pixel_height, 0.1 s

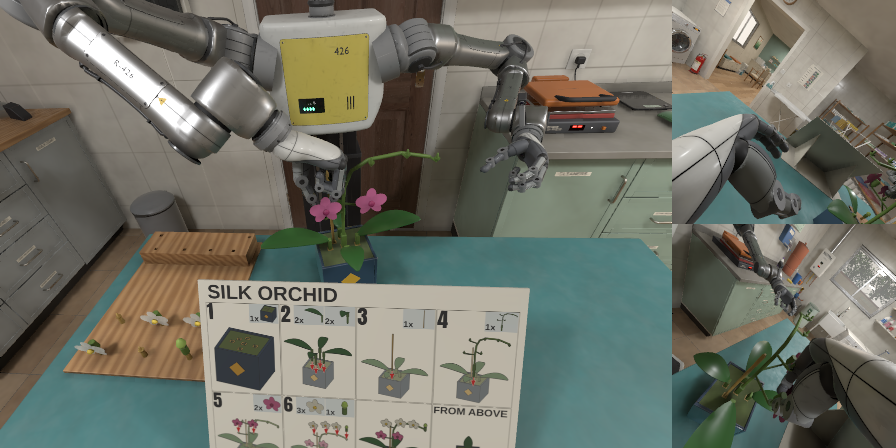R -35 345 486, 5 100 -6, 99 -4 14, 1, tips 16 36 134, 18 59 135, 7 49 68, -11 46 61. L 340 392 633, -87 26 -42, -43 0 90, 61, tips 12 -12 134, 25 -90 135, 6 -89 135, -11 -44 71. Base. Camera 593, -3 63 78, 100 5 0

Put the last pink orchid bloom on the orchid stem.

R325202247500500497499t500514495i502487495m500500501r500499501 L499173200500500500501t500500500i500500500m500500500r500500500 B500500500
